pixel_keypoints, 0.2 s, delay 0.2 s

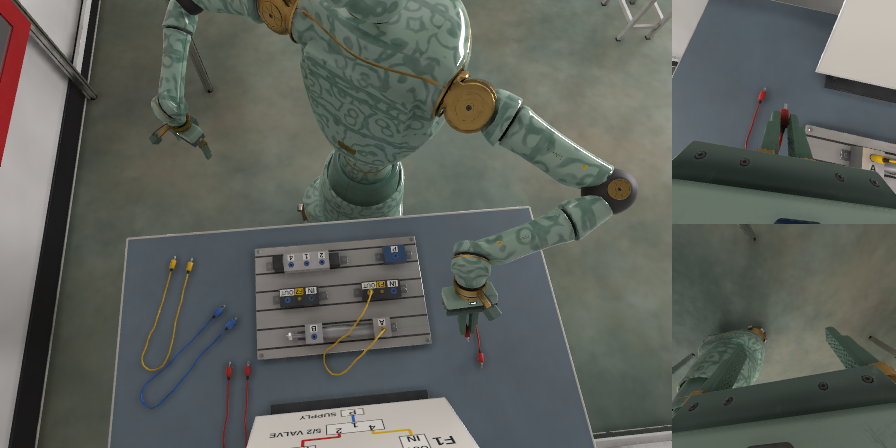R -457 -251 1281, -2 34 94, -83 -53 17, 110. L 311 247 945, 13 83 55, -99 14 3, 12. Base. Camera 1904, 2 -34 -94

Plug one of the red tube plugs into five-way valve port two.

R345351500 L585579452579616488588615487 B500500500
